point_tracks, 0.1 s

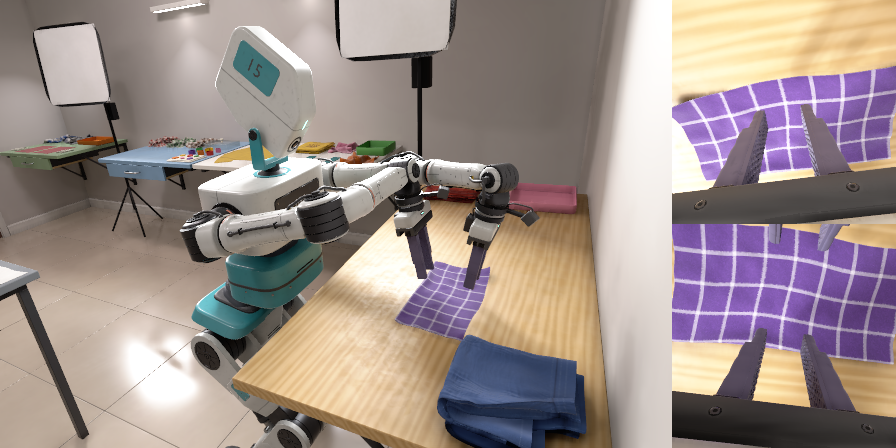R 228 116 1056, 26 93 26, -51 36 -78, 40. L 328 131 996, -7 88 46, -51 37 -78, 39. Base. Camera 1369, -8 -92 -38
0: (414.5, 224.7, 1.025)
1: (428.2, 263.2, 1.080)
2: (420.1, 273.7, 1.033)
10: (482.8, 234.1, 0.941)
11: (468.0, 283.4, 0.973)
12: (474.2, 271.8, 1.019)
base: (0.000, 0.000, 0.000)

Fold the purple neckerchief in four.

0: (414.1, 225.2, 1.025)
1: (427.8, 263.6, 1.080)
2: (419.7, 274.1, 1.033)
10: (482.7, 234.5, 0.941)
11: (468.0, 283.7, 0.974)
12: (474.1, 272.2, 1.020)
